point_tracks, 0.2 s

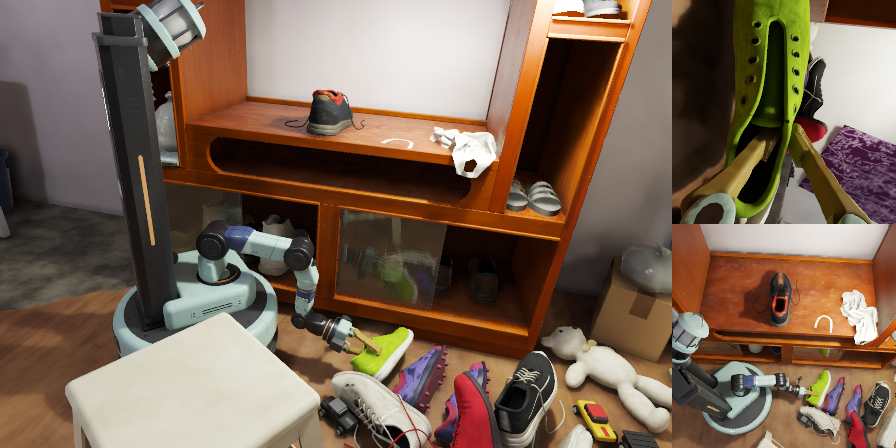R 107 352 1148, 90 40 -16, 24 -78 -57, 7. Camera 907, 6 -90 -43
0: (334.7, 332.3, 1.168)
1: (372.8, 354.8, 1.156)
2: (375.8, 348.8, 1.141)

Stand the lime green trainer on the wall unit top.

0: (337.2, 321.2, 1.157)
1: (376.1, 343.0, 1.143)
2: (378.4, 338.3, 1.131)
